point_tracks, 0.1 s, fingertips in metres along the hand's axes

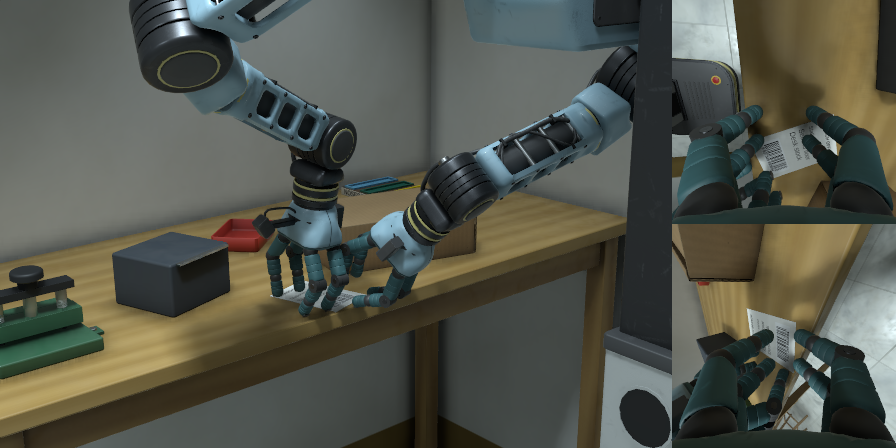R 32 82 1306, -56 57 59, 60 78 -19, 20, tips 19 -18 131, 19 18 131, -19 18 131, -19 -18 131. L -46 95 1288, -13 92 37, -63 -36 69, 44, tips 18 30 131, 19 -30 131, -19 -31 131, -19 29 131. Base. Camera 1274, -2 -96 -28
0: (412.3, 233.3, 1.235)
1: (349.8, 271.6, 1.309)
2: (367.5, 294.8, 1.302)
3 thumb: (0.019, -0.018, 0.131)
4 index: (0.019, 0.018, 0.131)
5 middle: (-0.019, 0.018, 0.131)
6 ring: (-0.019, -0.018, 0.131)
10: (311.7, 210.9, 1.244)
11: (287.2, 283.5, 1.310)
12: (315.8, 303.1, 1.266)
13 thumb: (0.018, 0.030, 0.131)
14 index: (0.019, -0.030, 0.131)
15 middle: (-0.019, -0.031, 0.131)
16 ring: (-0.019, 0.029, 0.131)
base: (0.000, 0.000, 0.000)

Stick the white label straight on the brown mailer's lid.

0: (412.6, 233.2, 1.235)
1: (350.2, 271.6, 1.310)
2: (367.7, 294.5, 1.303)
10: (314.4, 209.8, 1.246)
11: (289.6, 282.1, 1.313)
12: (318.6, 301.8, 1.269)
15 middle: (-0.019, -0.031, 0.132)
16 ring: (-0.019, 0.030, 0.131)
